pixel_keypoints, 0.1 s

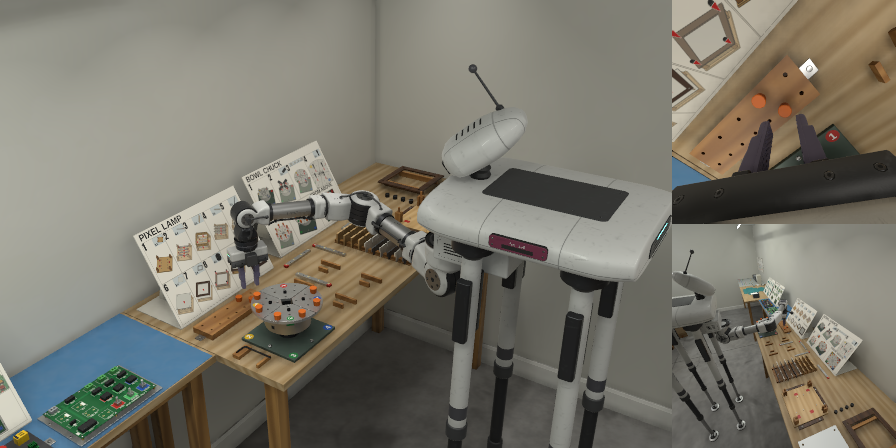R -256 173 2166, 2 89 45, 90 -21 37, 30. Base. Camera 2063, -2 -89 -45

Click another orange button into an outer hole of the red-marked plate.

R411536502
